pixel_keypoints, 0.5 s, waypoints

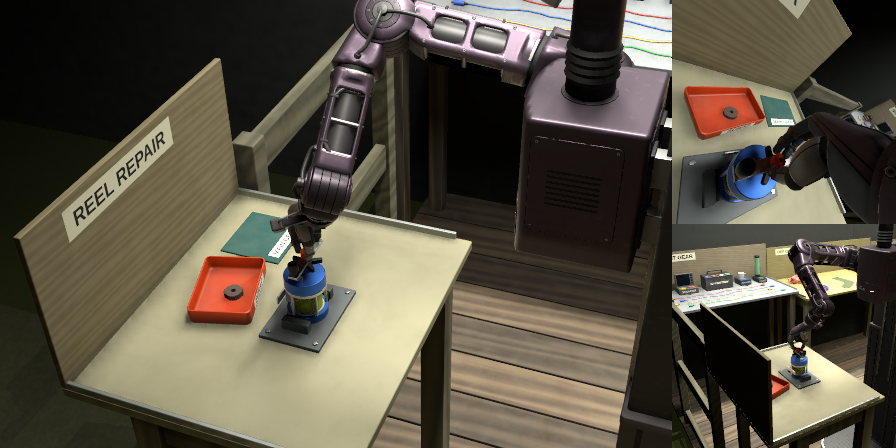R -50 43 1541, 5 80 59, -35 -54 76, 15, tips 13 25 104, 21 51 105, 6 54 105, -9 36 47, -18 35 43. Base. Camera 1075, -6 -80 -59

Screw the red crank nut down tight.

R463446500482537507456537493t500497500i500506500m500503500r500499505l500498504 B500500500
